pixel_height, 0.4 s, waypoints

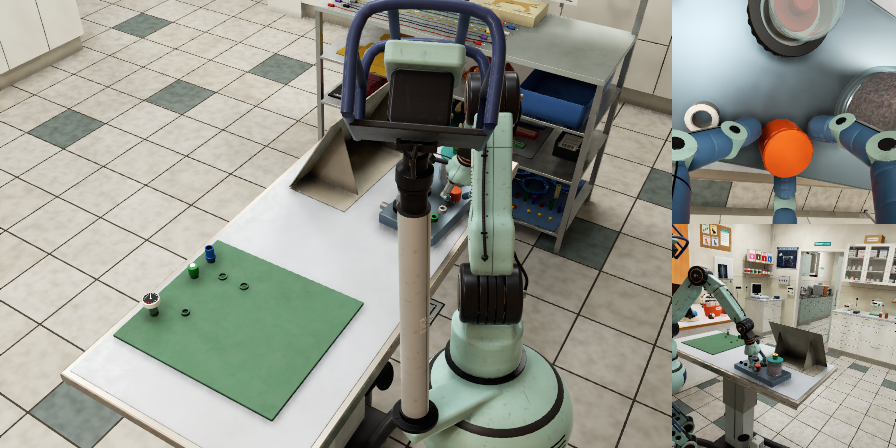R 318 1162 1509, -8 95 29, 70 -15 70, 40, tips 0 -27 146, 24 14 147, -24 15 147. Base. Camera 1225, 0 64 76, 100 0 0

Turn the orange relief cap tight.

R454191063499409501501t500499501i500500500m499499500 B500500500
